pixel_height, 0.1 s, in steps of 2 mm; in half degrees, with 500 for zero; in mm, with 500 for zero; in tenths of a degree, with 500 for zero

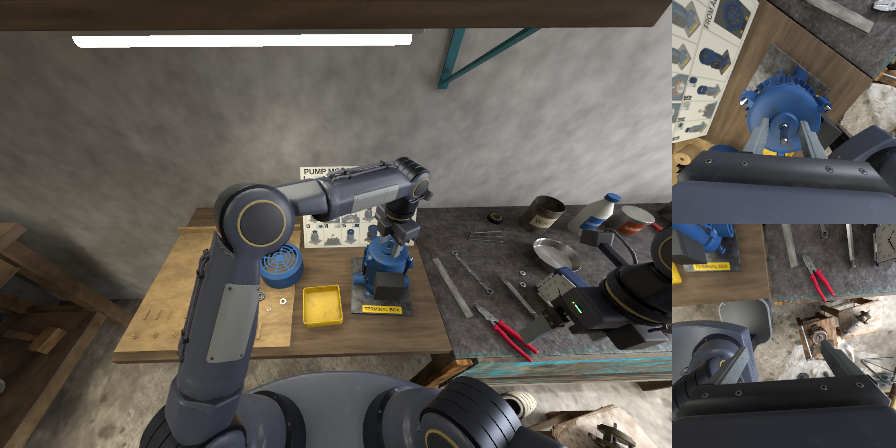R 372 403 133, 0 100 0, 100 0 3, 104. L 145 504 394, 0 100 0, 46 0 -89, 43. Base. Camera 1575, 0 73 69, 100 0 0

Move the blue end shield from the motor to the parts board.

R562333586 L388246535500500500490 B500500500
